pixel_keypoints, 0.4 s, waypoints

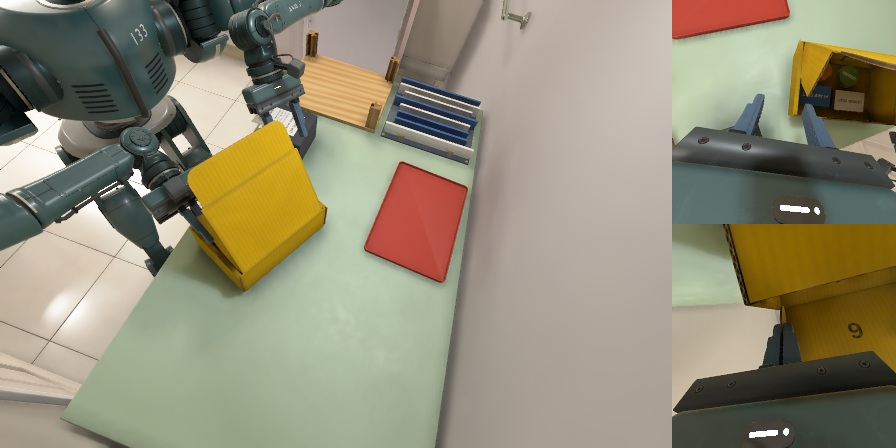R -235 20 637, 63 77 4, 69 -58 44, 2. L -97 -186 726, 27 79 54, -75 53 -40, 53. Base. Camera 1554, 12 -51 -85

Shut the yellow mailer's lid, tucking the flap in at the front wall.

R334441500371519502379511498 L459240385449347421491334396 B500500500
